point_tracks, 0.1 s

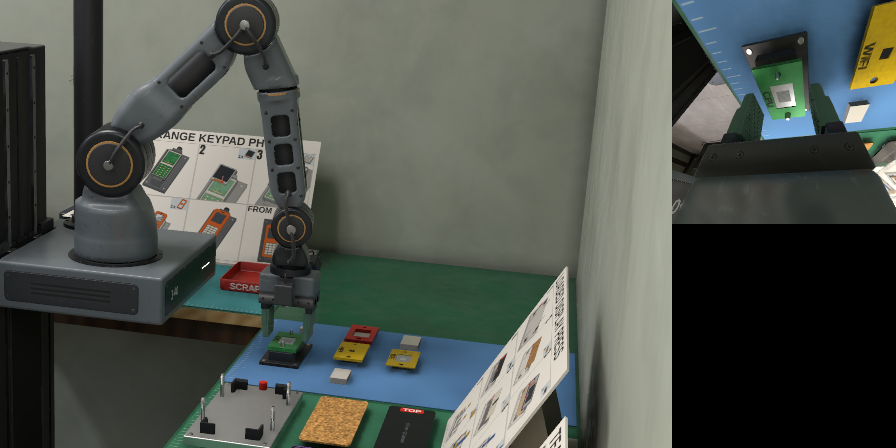R -83 181 1924, -5 97 24, 98 10 -18, 59. Base. Camera 692, 5 -97 -24
0: (289.9, 261.4, 1.895)
1: (264.8, 325.9, 1.931)
2: (309.3, 331.2, 1.917)
base: (0.000, 0.000, 0.000)

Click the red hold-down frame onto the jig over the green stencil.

0: (298.9, 251.0, 1.902)
1: (273.7, 315.5, 1.938)
2: (318.2, 320.6, 1.924)
